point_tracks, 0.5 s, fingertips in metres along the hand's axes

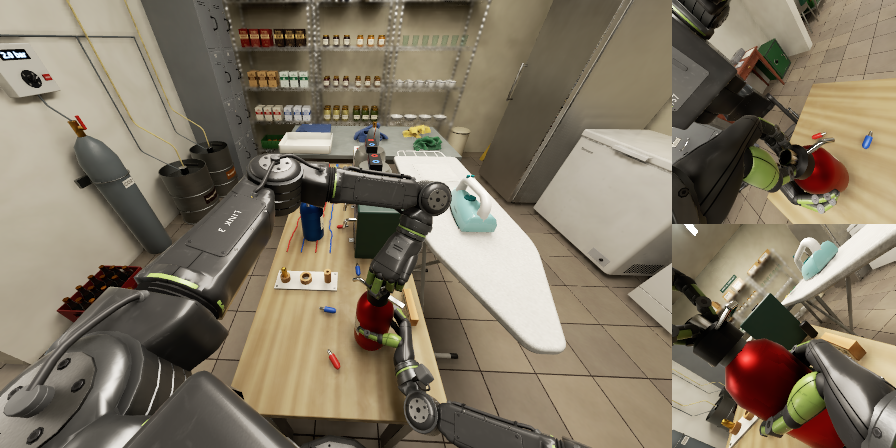R 105 246 611, -73 -36 58, 68 -47 56, 90, tips 15 -11 122, 21 94 127, 4 93 126, -12 93 122, -27 92 108. L 104 142 516, 1 77 63, 67 -47 57, 18, tips 15 -30 124, 24 -64 125, 6 -62 124, -10 -42 56, -22 -42 51. Base. Head 30 39. Camera 691, 0 -77 -64
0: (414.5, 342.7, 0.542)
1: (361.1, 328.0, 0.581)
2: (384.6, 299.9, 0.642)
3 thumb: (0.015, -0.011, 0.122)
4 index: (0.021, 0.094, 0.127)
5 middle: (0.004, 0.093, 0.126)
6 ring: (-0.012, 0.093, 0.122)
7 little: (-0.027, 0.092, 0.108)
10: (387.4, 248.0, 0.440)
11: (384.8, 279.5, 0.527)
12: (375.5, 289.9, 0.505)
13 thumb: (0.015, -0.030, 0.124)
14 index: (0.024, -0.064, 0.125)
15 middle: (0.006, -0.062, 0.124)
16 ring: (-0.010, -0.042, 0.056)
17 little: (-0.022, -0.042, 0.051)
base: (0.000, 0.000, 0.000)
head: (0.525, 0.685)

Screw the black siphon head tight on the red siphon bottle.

0: (414.9, 342.7, 0.542)
1: (363.2, 325.8, 0.585)
2: (383.4, 301.7, 0.638)
3 thumb: (0.013, 0.007, 0.124)
4 index: (0.021, 0.083, 0.128)
5 middle: (0.005, 0.079, 0.125)
6 ring: (-0.012, 0.088, 0.123)
7 little: (-0.027, 0.088, 0.109)
10: (387.4, 248.1, 0.440)
11: (387.9, 279.8, 0.526)
12: (371.1, 289.1, 0.507)
13 thumb: (0.015, -0.023, 0.124)
14 index: (0.024, -0.071, 0.125)
15 middle: (0.006, -0.069, 0.124)
16 ring: (-0.010, -0.042, 0.058)
17 little: (-0.021, -0.041, 0.051)
head: (0.525, 0.686)
